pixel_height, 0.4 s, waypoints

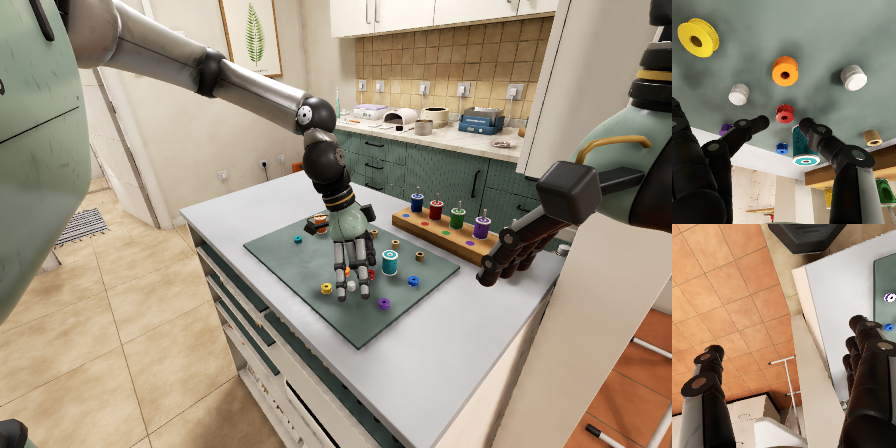R 183 177 161, 0 100 0, -44 0 90, 126, tips 0 -75 145, 23 74 147, 0 74 147, -23 74 147. L 47 385 500, 33 94 -11, 32 0 95, 31, tips 0 25 145, 23 -102 130, 0 -23 146, -23 -100 131. Base. Camera 422, -3 49 87, 100 5 0

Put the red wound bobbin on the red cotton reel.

R594314244 L367269027500500500480t500491500i500498499m500510500r500498498 B500500500
